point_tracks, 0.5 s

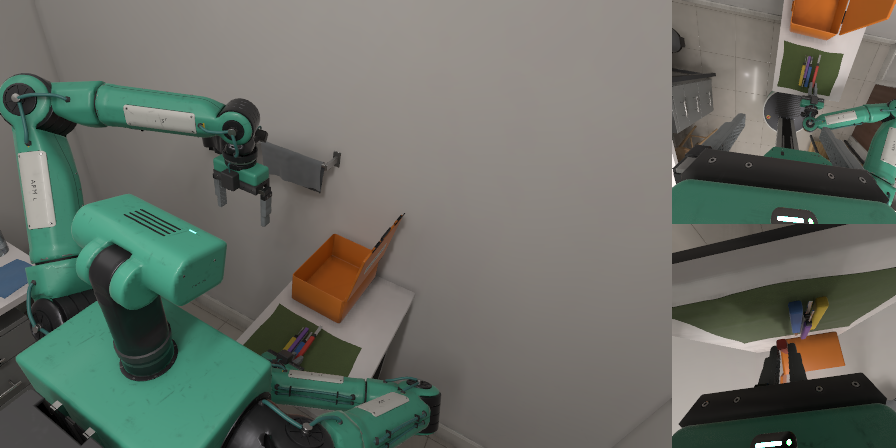R -114 383 1122, 33 4 94, -87 -36 32, 13. L -206 -31 878, -10 79 61, 87 37 -33, 110. Base. Camera 1063, 10 -79 -61
0: (275.0, 370.7, 1.009)
1: (299.9, 360.1, 1.117)
2: (290.3, 354.7, 1.127)
10: (239.8, 161.6, 0.804)
11: (265.9, 219.8, 0.856)
12: (219.7, 198.9, 0.899)
base: (0.000, 0.000, 0.000)

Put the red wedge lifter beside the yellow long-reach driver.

0: (260.0, 365.8, 1.024)
1: (284.1, 354.8, 1.133)
2: (278.4, 351.5, 1.140)
10: (239.9, 161.6, 0.804)
11: (266.0, 219.8, 0.856)
12: (219.9, 198.9, 0.899)
